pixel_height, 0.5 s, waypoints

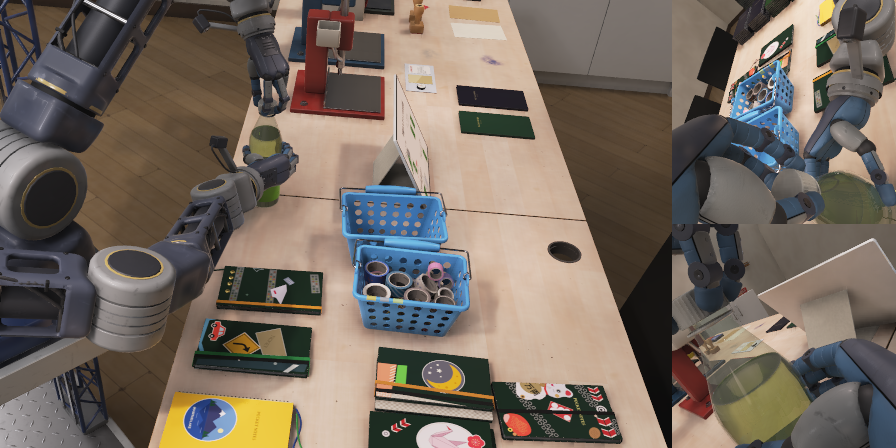R -78 727 1156, -23 17 96, 97 0 23, 52, tips 14 7 105, 17 72 105, 3 72 105, -11 73 102. L -81 635 1157, 0 100 0, -55 0 83, 18, tips 18 -25 104, 21 -55 105, -2 -57 105, -8 -36 47. Camera 839, 4 61 79, 100 -7 0

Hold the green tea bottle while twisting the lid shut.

R264149112500498500485t500538489i500479497m500491499r501495500 L264103204500503500486t491464480i497519492m506523488r500501500
